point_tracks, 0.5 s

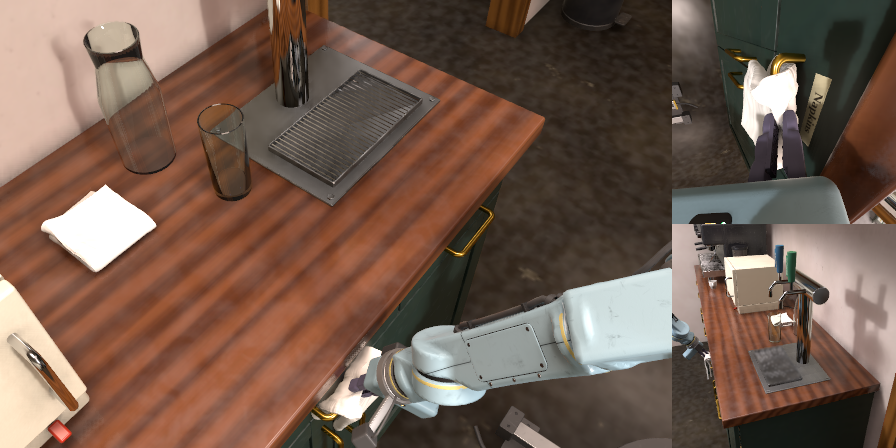R 34 228 885, -50 34 79, -81 -50 -30, 6. Base. Camera 1652, 0 -63 -78
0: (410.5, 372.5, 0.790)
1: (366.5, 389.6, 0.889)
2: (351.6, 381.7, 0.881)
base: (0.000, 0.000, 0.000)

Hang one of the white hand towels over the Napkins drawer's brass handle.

0: (416.4, 387.4, 0.802)
1: (358.6, 393.5, 0.895)
2: (349.1, 385.7, 0.887)
